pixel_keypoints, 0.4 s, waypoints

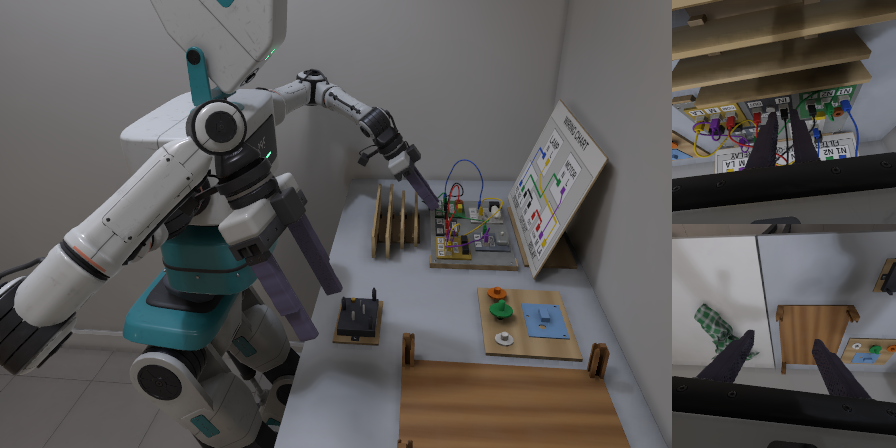R -22 107 700, 45 84 30, 31 -46 83, 89. L 251 -56 1400, 60 74 30, 14 -47 87, 19. Base. Camera 699, -5 -88 -47

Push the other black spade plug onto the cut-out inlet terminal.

R438506500 L552375482574425501573444471 B500500500
